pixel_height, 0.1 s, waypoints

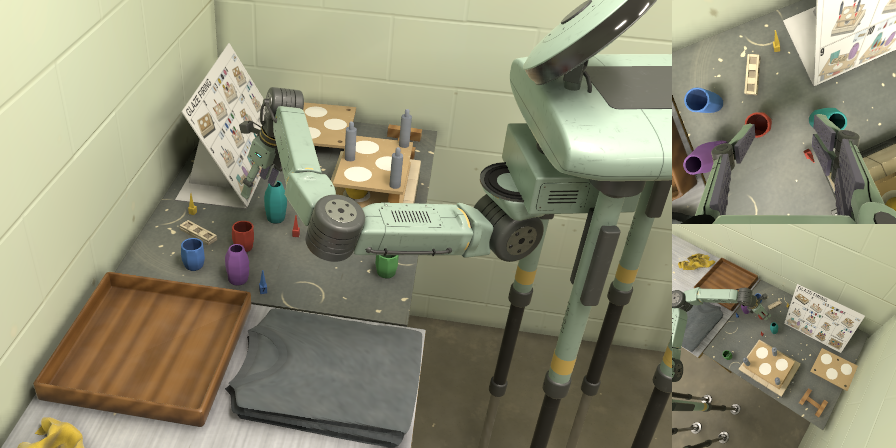R -152 1000 1525, -27 94 19, 55 -1 83, 73. Base. Camera 1158, 2 59 81, 100 -3 0

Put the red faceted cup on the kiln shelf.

R245201127494512493500 B500500500
